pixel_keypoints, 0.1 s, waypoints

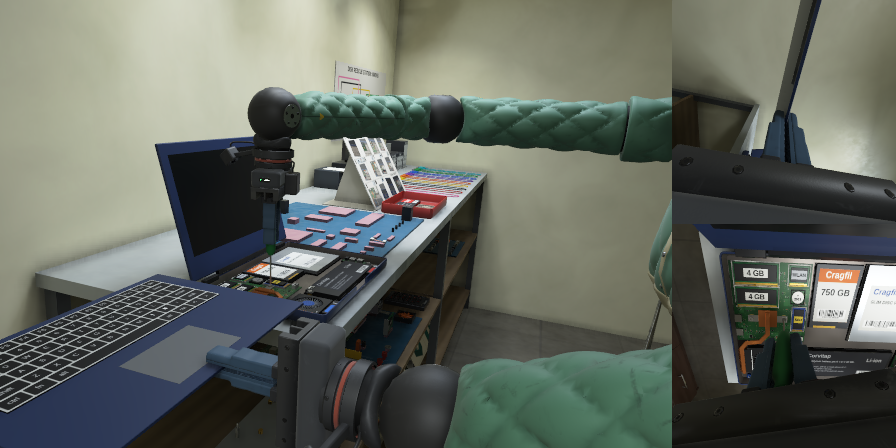R -114 20 892, -6 97 24, 11 -23 97, 17. L -113 136 501, -93 -13 35, 5 -97 -23, 3. Base. Camera 343, 6 -97 -23

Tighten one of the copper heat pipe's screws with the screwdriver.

R437415500436518511432513489 L496749499386690501385715499 B500500500
